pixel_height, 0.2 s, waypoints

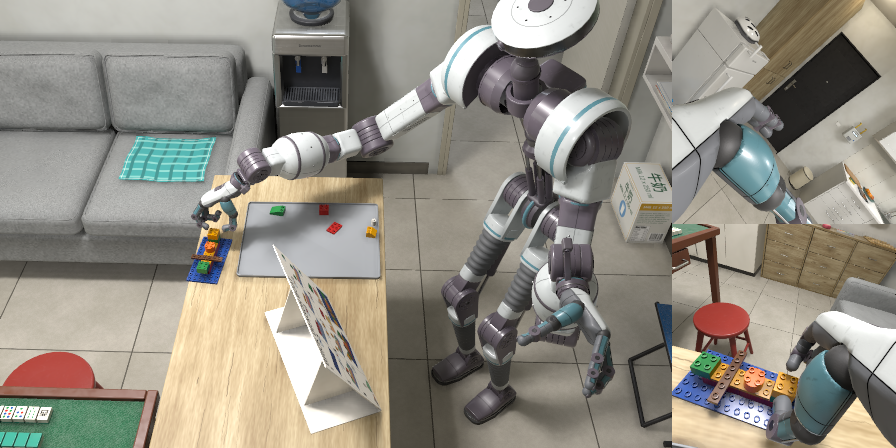R -370 1542 1615, -5 95 -29, -99 -1 16, 23, tips 24 28 133, 25 88 135, 9 54 92. L 415 1091 794, -71 16 -69, -70 0 71, 119, tips 21 14 152, 30 -130 154, 6 -130 154. Base. Camera 1616, 0 68 73, 100 0 0

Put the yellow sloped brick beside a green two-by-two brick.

R230225083500499499502t500498500i500501500m500500500 L557359525501500499500t500500500i500500500m500500500 B500500500
